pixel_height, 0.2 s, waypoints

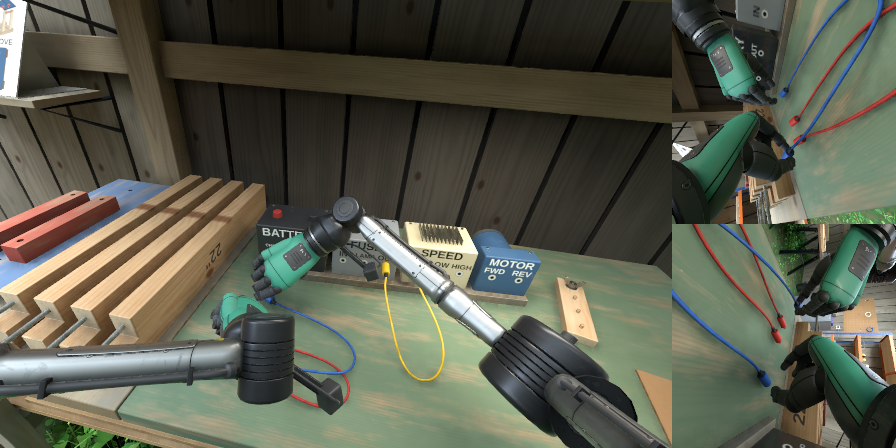R -108 418 435, -51 78 37, -58 0 -82, 16, tips 16 25 124, 15 69 125, 7 43 74, -10 40 66, -21 39 59. L -149 409 290, -64 76 8, -13 -1 -99, 3, tips 16 -34 125, 16 -60 126, 7 -44 64, -10 -43 58, -22 -41 52. Base. Head -18 21. Camera 462, 3 52 85, 100 -6 0

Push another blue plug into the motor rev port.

R267293027501506502500t500500500i500500500m500501499r500500500l500500500 L222348053500500500497t501492498i501509497m500499500r500500500l500500500 B500500500
